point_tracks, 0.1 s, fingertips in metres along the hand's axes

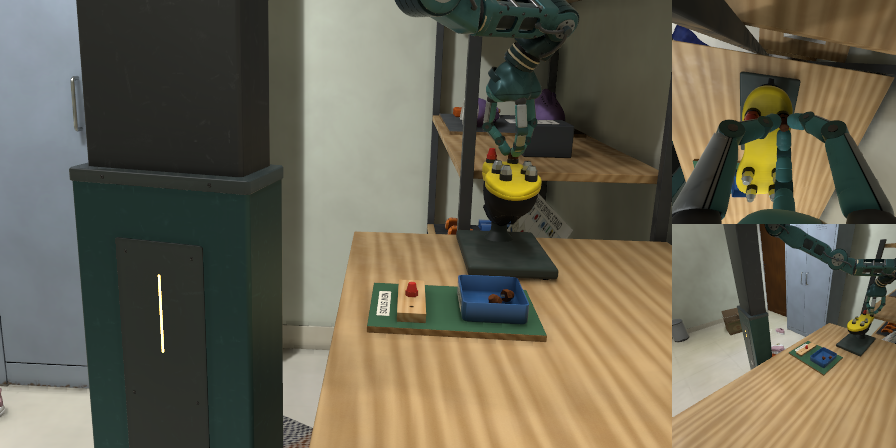R 335 -143 1332, 8 95 30, 90 7 -44, 9, tips 0 -13 152, 12 7 152, -11 6 151. Base. Camera 1207, 1 -97 -25
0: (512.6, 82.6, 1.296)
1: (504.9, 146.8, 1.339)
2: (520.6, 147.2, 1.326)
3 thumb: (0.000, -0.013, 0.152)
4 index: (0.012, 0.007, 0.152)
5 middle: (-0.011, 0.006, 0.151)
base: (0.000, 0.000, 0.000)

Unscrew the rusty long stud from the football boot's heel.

0: (512.6, 82.7, 1.296)
1: (504.4, 146.9, 1.339)
2: (521.3, 147.3, 1.325)
3 thumb: (0.000, -0.015, 0.152)
4 index: (0.013, 0.008, 0.152)
5 middle: (-0.013, 0.007, 0.151)
